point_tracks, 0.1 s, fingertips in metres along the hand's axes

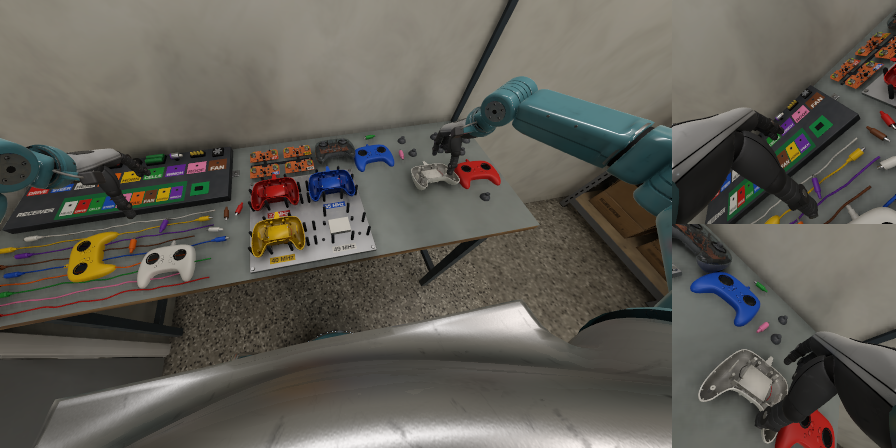R 307 -184 646, 3 65 76, -15 -75 65, 55, tips 15 -1 124, 15 95 126, 6 43 74. L -439 -72 494, 0 50 87, 19 85 -49, 96, tips 15 12 123, 21 -106 124, 4 -106 125. Base. Camera 531, 0 -51 -86
0: (457.2, 117.4, 0.555)
1: (447.5, 166.9, 0.622)
2: (435.7, 152.3, 0.671)
3 thumb: (0.015, -0.001, 0.124)
4 index: (0.015, 0.095, 0.126)
5 middle: (0.006, 0.043, 0.074)
10: (82.4, 146.9, 0.390)
11: (128.6, 211.9, 0.465)
12: (141.7, 170.8, 0.522)
13 thumb: (0.015, 0.012, 0.123)
14 index: (0.021, -0.106, 0.124)
15 middle: (0.004, -0.106, 0.125)
base: (0.000, 0.000, 0.000)

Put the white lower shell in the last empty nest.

0: (455.6, 119.4, 0.561)
1: (446.2, 168.3, 0.628)
2: (434.5, 153.5, 0.676)
4 index: (0.015, 0.096, 0.126)
10: (82.5, 147.0, 0.390)
11: (128.7, 212.0, 0.465)
12: (141.8, 170.9, 0.522)
